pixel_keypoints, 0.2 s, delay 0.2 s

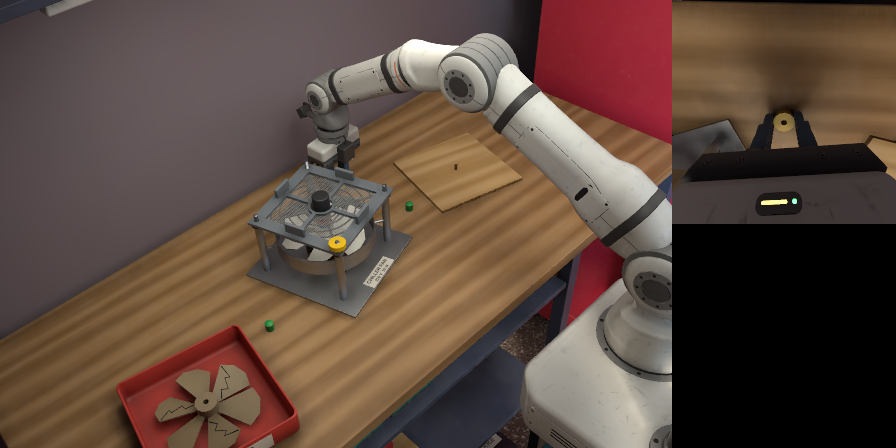R 3 -90 1492, 8 74 66, 68 -53 51, 29. Camera 941, -9 -74 -66

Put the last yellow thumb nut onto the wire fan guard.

R495361493494436495505423492
